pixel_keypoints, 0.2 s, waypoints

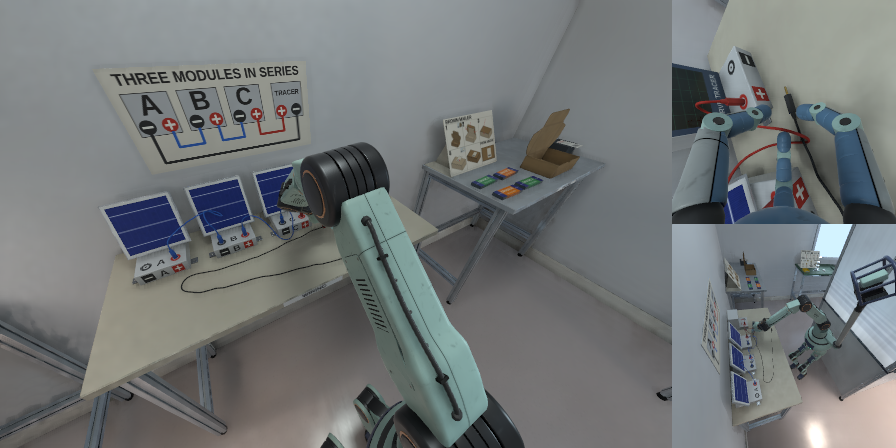R -16 -27 863, 44 19 88, -45 89 3, 34, tips 0 -25 146, 22 12 147, -22 13 146. Base. Camera 1443, 0 -77 -63

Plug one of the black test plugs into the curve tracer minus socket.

R479473497498479497493493497t500501500i498499499m500500500
